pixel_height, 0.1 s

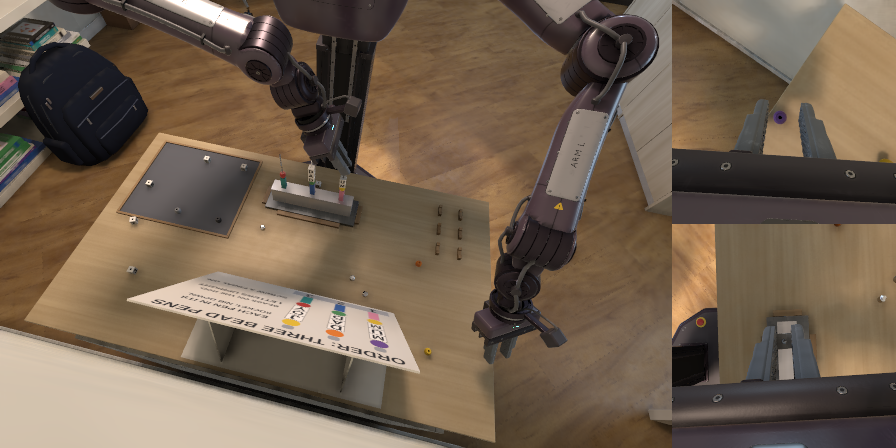R 49 541 465, 49 87 -9, -19 0 -98, 13. L 368 679 101, 15 87 -47, -96 0 -30, 28. Base. Camera 786, 5 86 50, 100 -5 0

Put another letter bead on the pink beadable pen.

R344170230500500500487 L494353091 B500500500
